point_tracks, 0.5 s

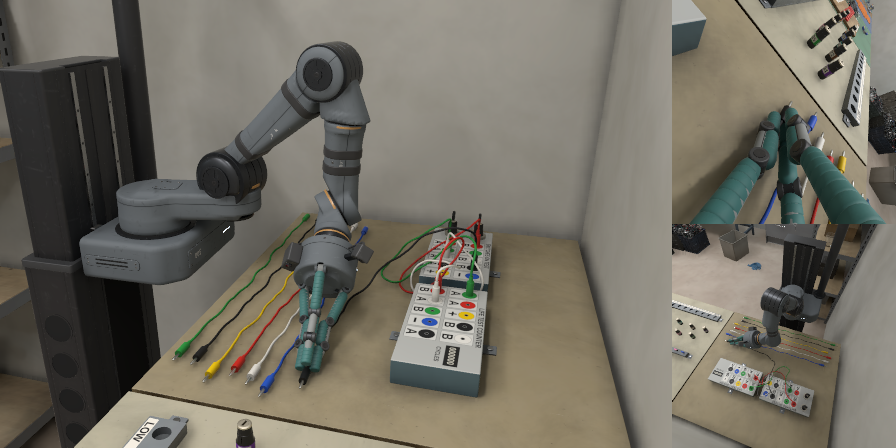R -41 200 871, -15 77 -62, -8 -63 -77, 9. Base. Camera 1340, 1 -93 -36
0: (320.6, 290.7, 0.945)
1: (308.1, 364.1, 0.882)
2: (305.8, 355.2, 0.860)
base: (0.000, 0.000, 0.000)

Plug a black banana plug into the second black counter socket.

0: (322.0, 276.4, 0.928)
1: (308.5, 350.4, 0.867)
2: (305.4, 344.5, 0.852)
